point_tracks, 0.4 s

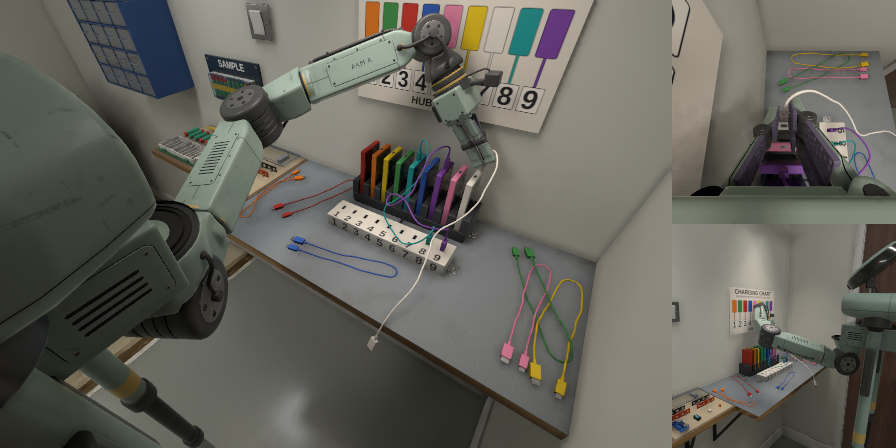R 301 -141 629, 53 81 24, -59 56 -58, 11. Base. Camera 534, -4 -75 -66
0: (457.0, 100.0, 0.601)
1: (485.2, 150.3, 0.639)
2: (480.4, 156.8, 0.620)
base: (0.000, 0.000, 0.000)

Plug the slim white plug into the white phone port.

0: (452.8, 101.8, 0.608)
1: (479.8, 152.6, 0.643)
2: (476.3, 157.3, 0.630)
